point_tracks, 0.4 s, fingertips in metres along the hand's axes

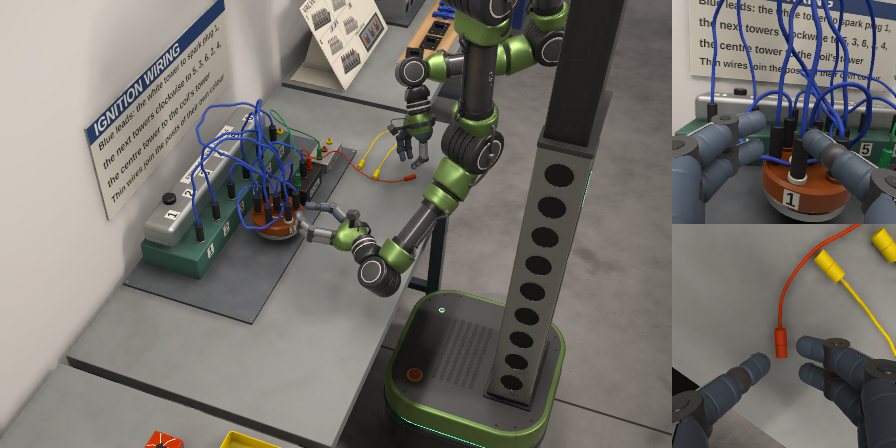R 192 -166 2169, -11 71 70, -48 -66 58, 20, tips 0 -19 146, 12 17 146, -12 18 147. L -68 -25 1909, -87 -43 24, 47 -60 64, 28, tips 0 23 146, 12 -22 147, -12 -22 147. Base. Camera 1420, 0 -73 -68
0: (418.1, 121.6, 2.085)
1: (413.8, 163.1, 2.158)
2: (405.7, 153.7, 2.181)
3 thumb: (0.000, -0.019, 0.146)
4 index: (0.012, 0.017, 0.146)
5 middle: (-0.012, 0.018, 0.147)
10: (351.4, 235.2, 1.881)
11: (310.3, 206.0, 1.924)
12: (299.8, 218.4, 1.894)
13 thumb: (0.000, 0.023, 0.146)
14 index: (0.012, -0.022, 0.147)
15 middle: (-0.012, -0.022, 0.147)
base: (0.000, 0.000, 0.000)

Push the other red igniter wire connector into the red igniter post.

0: (413.7, 123.3, 2.094)
1: (414.1, 164.4, 2.167)
2: (405.7, 155.8, 2.190)
10: (351.4, 235.2, 1.881)
11: (310.2, 206.0, 1.924)
12: (299.8, 218.4, 1.894)
14 index: (0.012, -0.021, 0.146)
